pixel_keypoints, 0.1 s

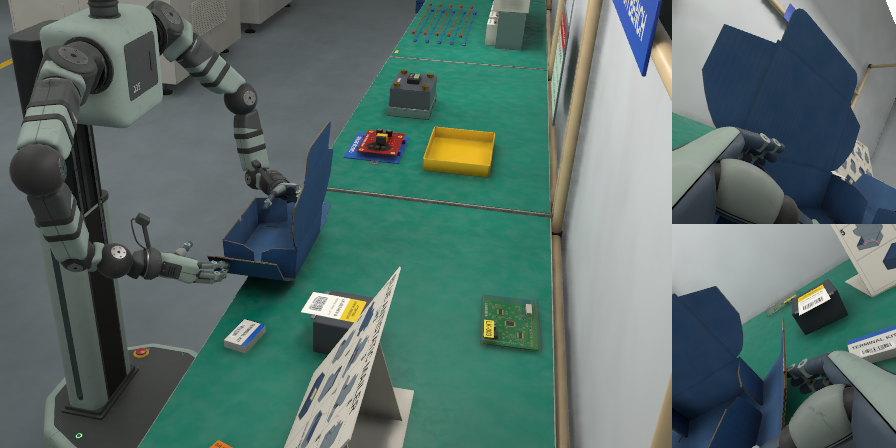R -275 68 1630, 46 -22 86, 83 45 -32, 81, tips 13 -11 103, 17 89 104, 3 89 105, -11 90 102. L -133 -49 1903, -25 50 -83, -92 15 37, 81, tips 13 7 102, 18 -89 104, 3 -90 105, -11 -95 100. Base. Camera 940, 2 -88 -47

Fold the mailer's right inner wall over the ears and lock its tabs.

R352543508359518511400529514t500501501i501500500m500500500r500500500 L460443504428478503465472504t497499500i500500500m501500500r486506502 B500500500
